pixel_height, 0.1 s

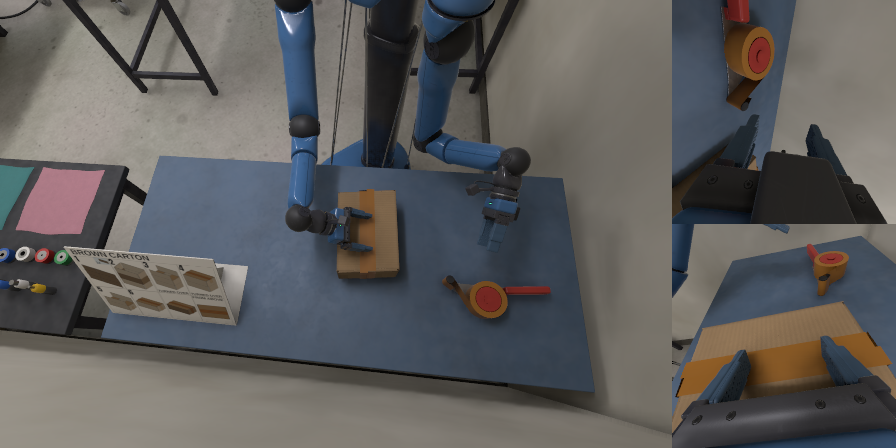R 37 945 317, 84 54 -2, -2 0 -100, 94. L 358 869 251, -25 47 -85, -5 -88 -47, 65. Base. Camera 1067, -6 94 34, 100 6 0

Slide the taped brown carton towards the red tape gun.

R373230114501500501501 L487244198 B500500500
